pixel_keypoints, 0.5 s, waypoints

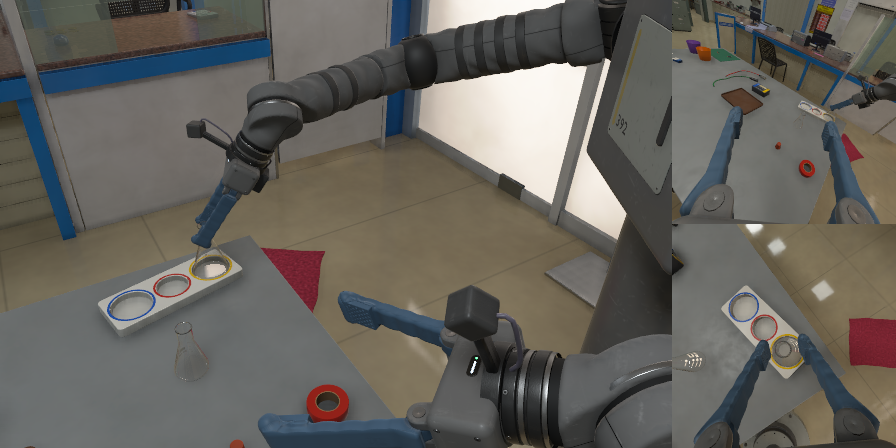R -228 8 962, -53 73 43, -9 -55 83, 44. L -14 119 468, -84 1 54, 43 -58 69, 124. Camera 644, 0 -83 -56

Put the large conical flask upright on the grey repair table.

R401429502367516515370499489 L617738500
